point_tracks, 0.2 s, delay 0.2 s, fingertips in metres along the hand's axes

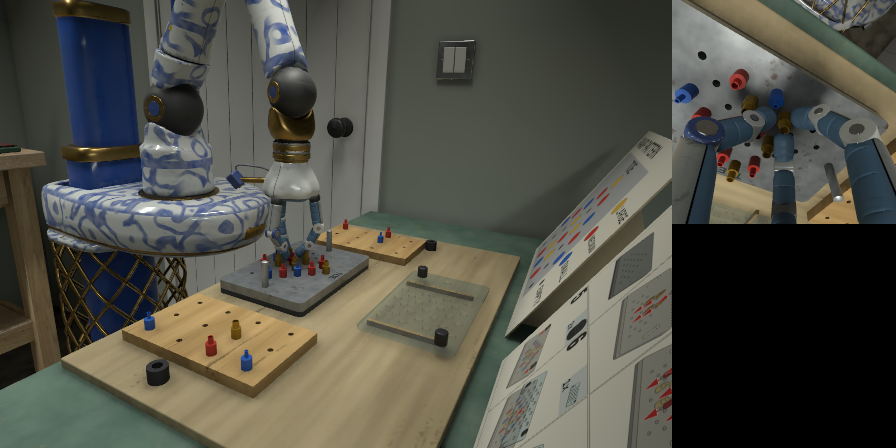R -77 41 729, -4 96 28, 49 -23 84, 15, tips 0 -16 146, 14 8 146, -13 8 147. Base. Camera 301, 3 -96 -28
0: (290.3, 177.1, 0.695)
1: (283.3, 250.5, 0.714)
2: (295.5, 244.7, 0.744)
3 thumb: (0.000, -0.016, 0.146)
4 index: (0.014, 0.008, 0.146)
5 middle: (-0.013, 0.008, 0.147)
base: (0.000, 0.000, 0.000)

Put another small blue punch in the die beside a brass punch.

0: (295.7, 162.1, 0.694)
1: (287.7, 236.3, 0.711)
2: (301.2, 230.4, 0.745)
3 thumb: (0.000, -0.018, 0.146)
4 index: (0.016, 0.010, 0.146)
5 middle: (-0.015, 0.009, 0.147)
base: (0.000, 0.000, 0.001)
